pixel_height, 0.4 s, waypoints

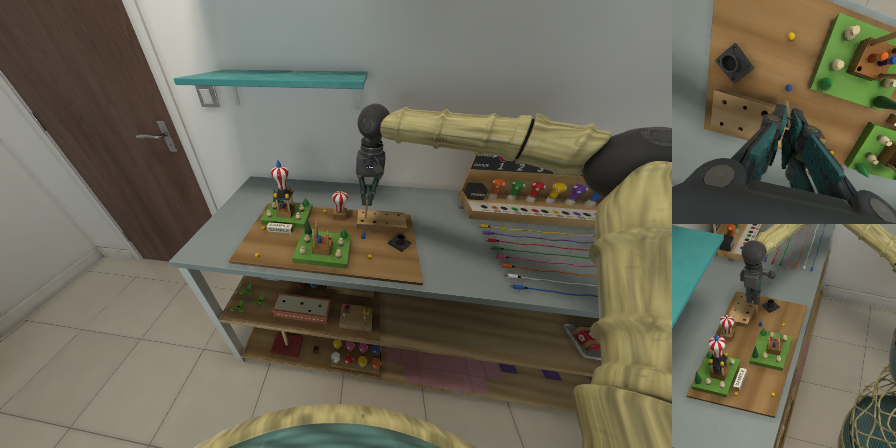R 102 395 638, 1 100 0, -99 1 14, 7. Camera 555, 0 62 78, 100 0 0

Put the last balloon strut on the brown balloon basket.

R336207159500500500493
